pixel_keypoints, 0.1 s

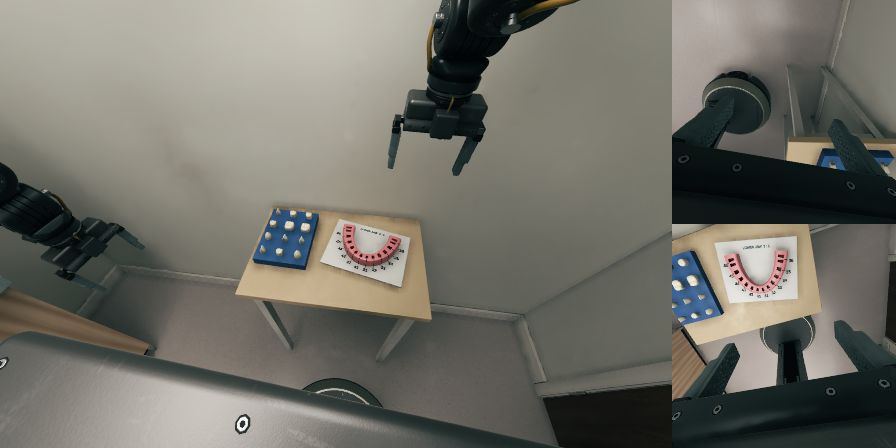R 166 -113 447, 0 64 77, 98 14 -11, 110. L -539 102 590, 15 62 77, 30 -77 57, 110. Base. Camera 694, 0 -64 -77

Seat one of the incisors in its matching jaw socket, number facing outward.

R609310499 L248513523314527511265588526 B500500500
